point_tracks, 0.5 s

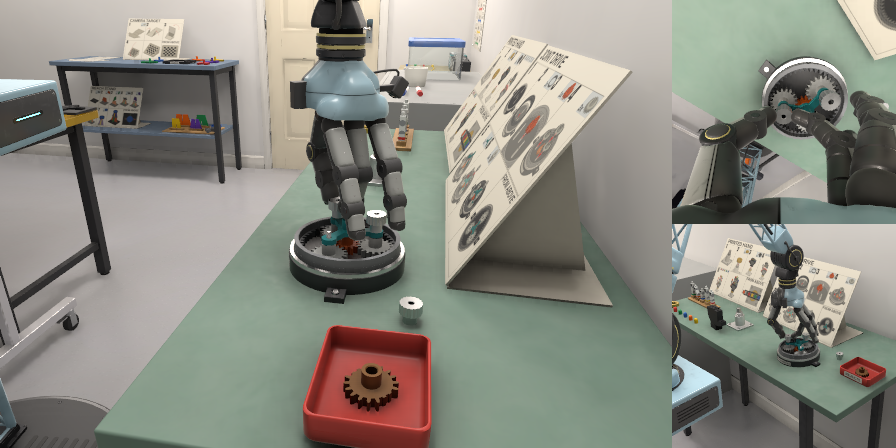R 3 -40 652, -1 92 40, 47 36 -81, 18, tips 0 -22 175, 30 94 176, 0 19 177, -30 100 174. Camera 313, 1 -92 -40
0: (338.9, 103.9, 0.604)
1: (330.9, 189.5, 0.668)
2: (344.3, 198.2, 0.637)
3: (0.000, -0.022, 0.175)
4: (0.030, 0.094, 0.176)
5: (0.000, 0.019, 0.177)
6: (-0.030, 0.100, 0.174)

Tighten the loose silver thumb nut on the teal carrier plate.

0: (338.1, 104.7, 0.605)
1: (339.2, 191.7, 0.663)
2: (333.6, 197.2, 0.643)
3: (0.000, 0.007, 0.161)
4: (0.030, 0.095, 0.176)
5: (0.000, -0.024, 0.152)
6: (-0.030, 0.100, 0.175)
